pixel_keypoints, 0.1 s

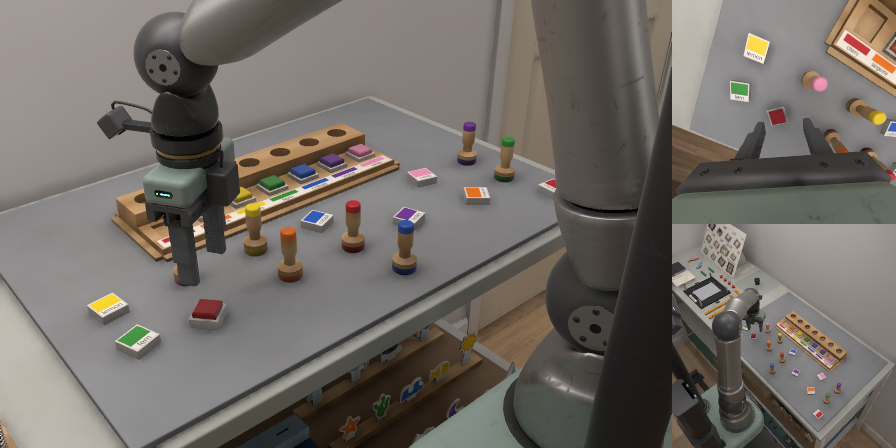R -144 36 778, 1 86 51, 30 -49 82, 54. Camera 1371, -1 -86 -51

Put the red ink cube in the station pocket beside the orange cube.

R356434499357612497380554500
